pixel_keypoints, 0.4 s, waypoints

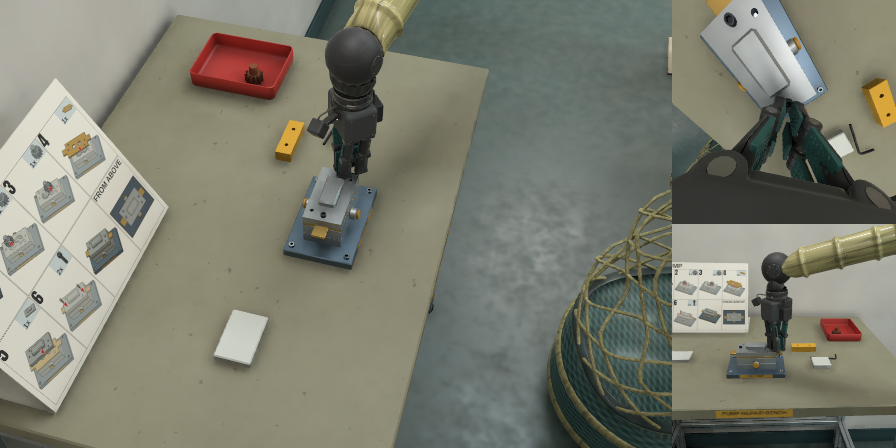R 25 -104 1451, -1 64 76, -39 -71 59, 9. Camera 1132, 0 -65 -76

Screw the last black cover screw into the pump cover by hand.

R508323505519406507495395502
